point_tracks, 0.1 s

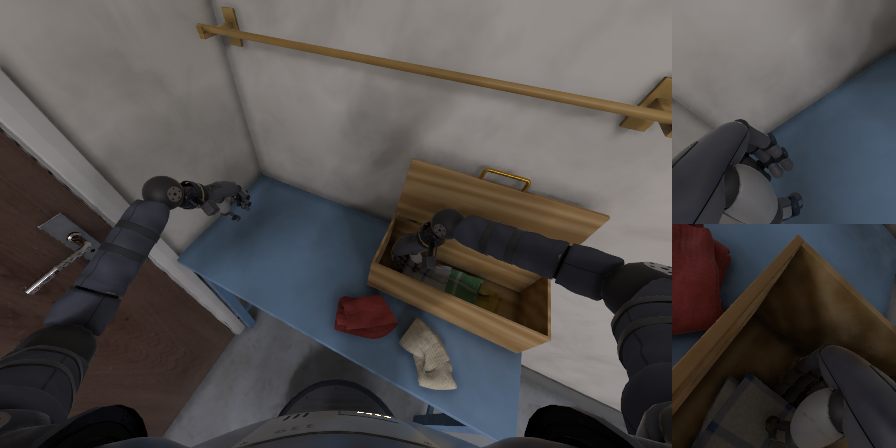R 216 129 763, 27 70 67, -85 -15 51, 22, tips 15 28 124, 21 65 125, 4 65 125, -13 66 122, -28 68 110. L -273 -36 734, 14 54 83, -45 78 -43, 24, tips 15 -27 124, 21 -66 125, 4 -66 126, -13 -66 122, -28 -69 109. Base. Head 0 52. Camera 715, 0 -61 -79
0: (403.3, 240.1, 0.683)
1: (414.2, 267.8, 0.752)
2: (400.1, 264.5, 0.774)
3: (0.015, 0.028, 0.124)
4: (0.021, 0.065, 0.125)
5: (0.004, 0.065, 0.125)
6: (-0.013, 0.066, 0.122)
7: (-0.028, 0.068, 0.110)
10: (218.8, 182.7, 0.634)
11: (235.6, 216.5, 0.724)
12: (244.9, 204.9, 0.743)
13: (0.015, -0.027, 0.124)
14: (0.021, -0.066, 0.125)
15: (0.004, -0.066, 0.126)
16: (-0.013, -0.066, 0.122)
17: (-0.028, -0.069, 0.109)
base: (0.000, 0.000, 0.000)
head: (0.000, 0.909)

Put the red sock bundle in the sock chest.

0: (404.9, 239.7, 0.681)
1: (411.8, 266.8, 0.757)
2: (398.0, 262.8, 0.775)
10: (218.7, 182.7, 0.634)
11: (235.5, 216.6, 0.724)
12: (244.9, 204.9, 0.743)
13: (0.015, -0.026, 0.125)
14: (0.021, -0.067, 0.126)
15: (0.004, -0.067, 0.126)
17: (-0.028, -0.069, 0.110)
